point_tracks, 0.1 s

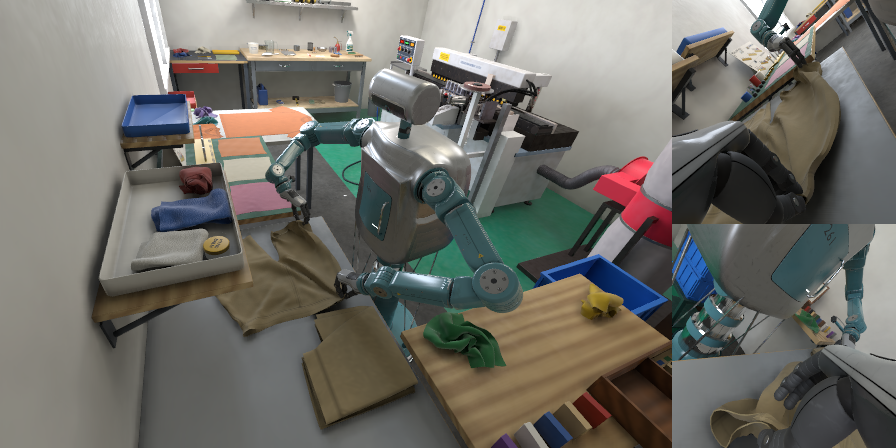R -145 -17 1344, 11 89 45, 72 24 -65, 34, tips 15 22 124, 21 72 126, 4 72 125. L 23 228 1056, -23 69 68, 73 58 -35, 0, tips 16 -32 123, 21 -42 123, 5 -42 123. Base. Camera 860, 7 -80 -59
0: (295.9, 192.5, 1.290)
1: (296.5, 217.6, 1.361)
2: (304.8, 220.5, 1.326)
3: (0.015, 0.022, 0.124)
4: (0.021, 0.072, 0.126)
5: (0.004, 0.072, 0.125)
10: (351.7, 270.5, 0.974)
11: (344.3, 294.0, 1.053)
12: (339.8, 290.0, 1.059)
13: (0.016, -0.032, 0.123)
14: (0.021, -0.042, 0.123)
15: (0.005, -0.042, 0.123)
base: (0.000, 0.000, 0.000)

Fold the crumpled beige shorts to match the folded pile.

0: (297.4, 189.7, 1.283)
1: (297.4, 214.6, 1.356)
2: (304.6, 218.5, 1.317)
4: (0.021, 0.071, 0.126)
10: (351.7, 270.4, 0.974)
11: (344.3, 293.9, 1.052)
12: (339.9, 289.9, 1.059)
13: (0.018, -0.058, 0.112)
14: (0.018, -0.027, 0.114)
15: (0.005, -0.036, 0.120)
